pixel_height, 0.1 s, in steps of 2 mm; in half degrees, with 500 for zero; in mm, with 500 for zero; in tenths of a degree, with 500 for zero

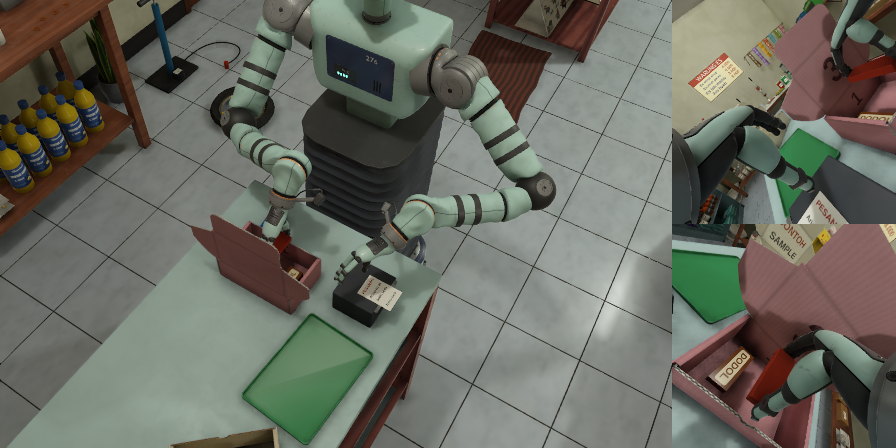R -125 1255 858, 0 100 0, -53 0 -85, 75, tips 13 -8 104, 17 79 106, 3 80 106. L 56 1226 766, -37 90 -21, 71 42 56, 75, tips 13 4 105, 18 -83 106, 3 -83 106. Base. Camera 2180, 1 80 59, 100 -2 0

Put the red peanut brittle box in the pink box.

R273255449500500500485t500510502i501495501m500495500 L352272477500500500499t500500500i500501500m500500500 B500500500
